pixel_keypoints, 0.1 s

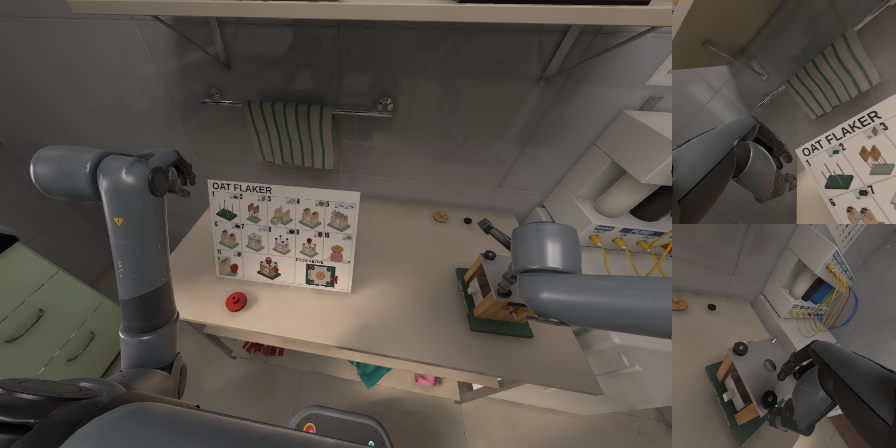R 389 130 508, 1 67 74, 94 -26 22, 23, tips 17 19 123, 26 73 125, 6 44 74, -13 40 66. L -345 -86 537, -5 40 92, 9 91 -39, 14, tips 16 -31 123, 25 -62 124, 6 -62 124, -13 -40 66. Base. Camera 649, 0 -68 -73

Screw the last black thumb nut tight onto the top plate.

R715537491671590493684582491t500500500i500500500m500500500r500500501 L315389500349454497351431502t500501500i500500500m500500500r500500500 B500500500
